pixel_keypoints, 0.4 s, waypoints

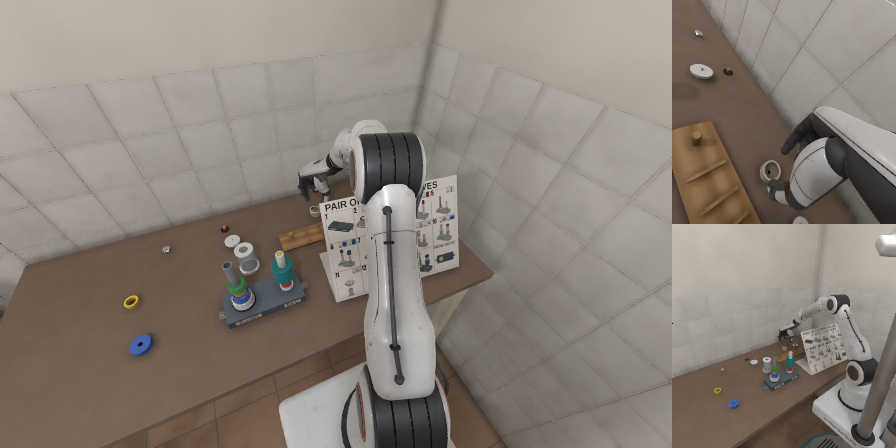R -80 -87 1015, -1 71 70, -80 -43 43, 32, tips 22 30 177, 22 104 178, 9 62 105, -14 57 94, -30 56 85. Base. Camera 738, 0 -70 -71

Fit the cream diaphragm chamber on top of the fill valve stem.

R476426504484471502472461507t500500500i500500500m500500500r500500499l500500500 B500500500
